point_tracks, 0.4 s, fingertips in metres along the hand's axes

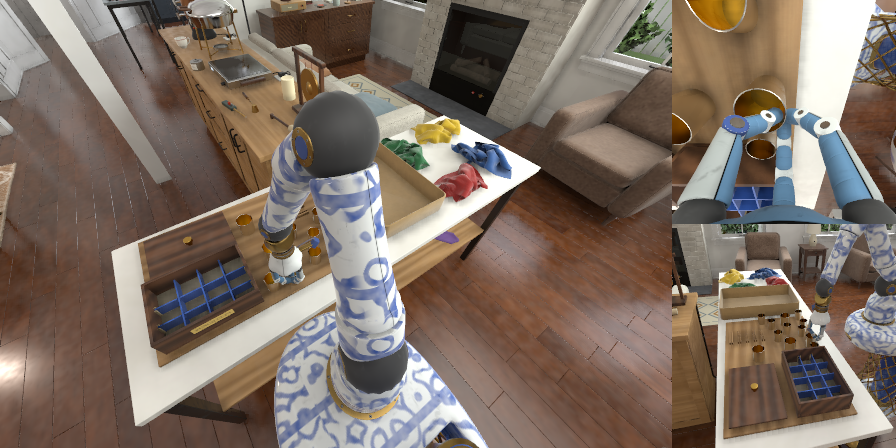R -133 160 765, 0 63 77, 4 77 -63, 1, tips 0 -10 147, 7 4 147, -6 4 147. Base. Camera 756, 0 -64 -77
0: (283.7, 255.4, 0.672)
1: (290.1, 274.0, 0.772)
2: (289.6, 280.3, 0.759)
3 thumb: (0.000, -0.010, 0.147)
4 index: (0.007, 0.004, 0.147)
5 middle: (-0.006, 0.004, 0.147)
base: (0.000, 0.000, 0.000)

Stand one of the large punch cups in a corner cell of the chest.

0: (281.9, 249.4, 0.652)
1: (289.0, 265.7, 0.759)
2: (287.9, 279.6, 0.731)
3 thumb: (0.000, 0.015, 0.132)
4 index: (-0.021, -0.012, 0.123)
5 middle: (0.019, -0.012, 0.125)
